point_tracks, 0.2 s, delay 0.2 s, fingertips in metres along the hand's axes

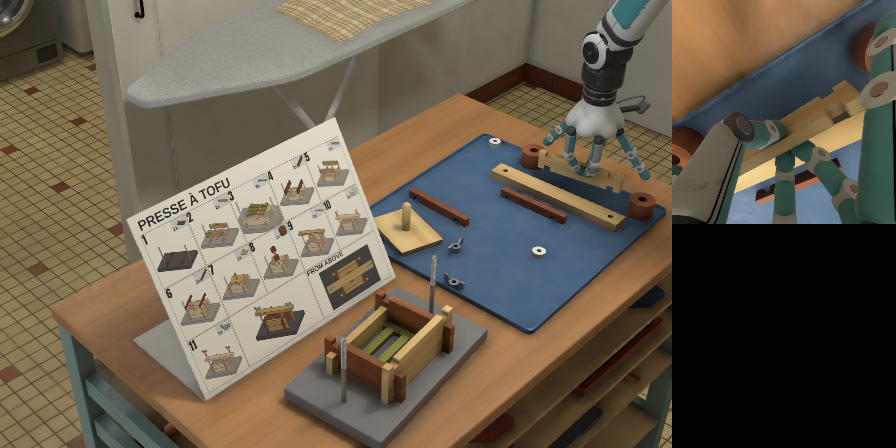R 483 -108 1886, 1 81 59, -61 47 -64, 8, tips 0 -12 145, 102 -33 139, 7 10 145, -6 10 145, -103 -34 138. Base. Camera 1086, -1 -81 -59
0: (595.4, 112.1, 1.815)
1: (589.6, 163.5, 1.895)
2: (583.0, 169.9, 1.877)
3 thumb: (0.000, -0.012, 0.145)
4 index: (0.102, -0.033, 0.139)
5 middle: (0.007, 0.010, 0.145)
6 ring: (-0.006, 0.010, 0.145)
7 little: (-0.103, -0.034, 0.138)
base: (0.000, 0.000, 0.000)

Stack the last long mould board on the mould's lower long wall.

0: (562.0, 120.2, 1.732)
1: (554.5, 174.6, 1.810)
2: (552.5, 180.1, 1.794)
3 thumb: (0.000, 0.007, 0.132)
4 index: (0.101, -0.033, 0.139)
5 middle: (-0.001, -0.003, 0.135)
6 ring: (0.002, -0.005, 0.135)
7 little: (-0.094, -0.030, 0.143)
